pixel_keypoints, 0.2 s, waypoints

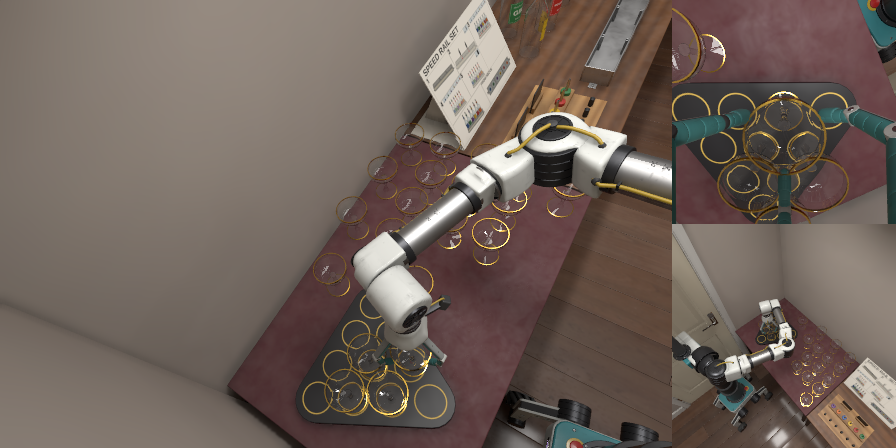R 159 267 884, 20 52 83, -7 86 -51, 81, tips 0 -46 199, 41 24 199, -41 24 199. Base. Camera 1069, -20 -51 -83

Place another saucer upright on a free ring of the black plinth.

R567661499570656495572717503t500515498i479488496m522488496 B500500500
